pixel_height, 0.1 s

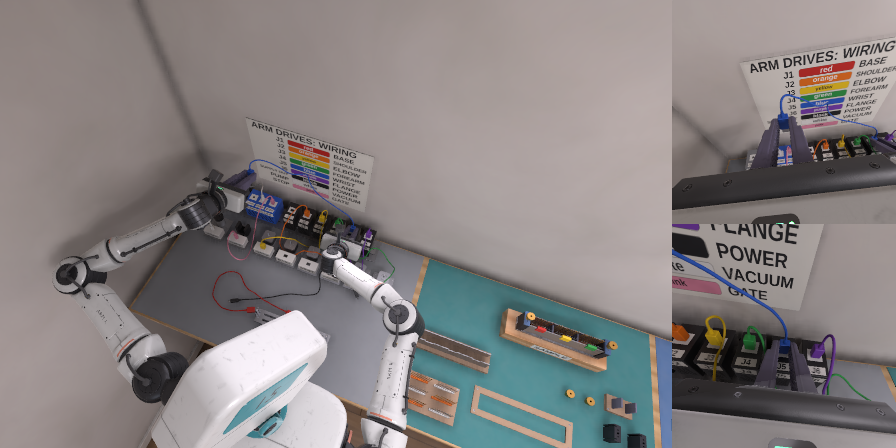R 91 1161 659, 29 59 75, 93 0 -37, 17. L -234 890 686, 32 47 82, 93 0 -36, 17. Base. Camera 1274, 2 86 51, 100 -3 0

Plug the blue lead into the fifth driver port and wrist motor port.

R351232098498500501483 L248175383500500500483 B500500500
